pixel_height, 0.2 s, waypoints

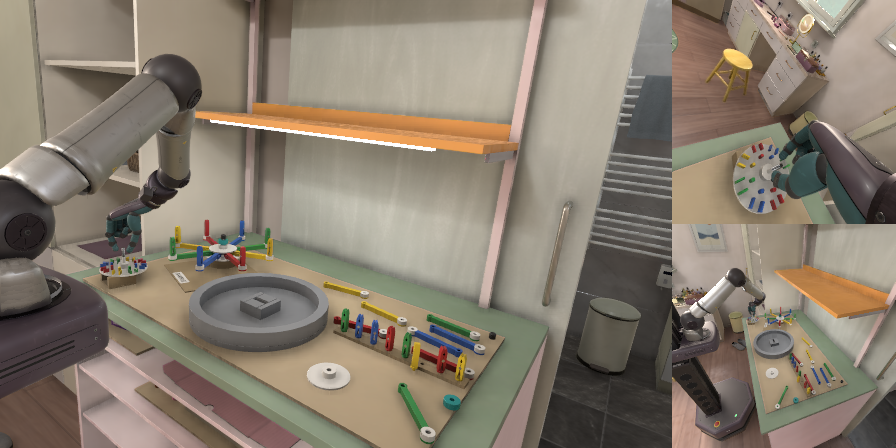R -515 386 1050, -7 100 0, -100 -7 -2, 9, tips 15 30 125, 15 65 126, 6 44 74, -9 41 66, -21 39 60. Base. Camera 483, 2 26 97, 100 -8 0

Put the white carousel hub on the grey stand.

R122250087500500500493t500504499i500496499m500500499r500500500l500500500 B500500500
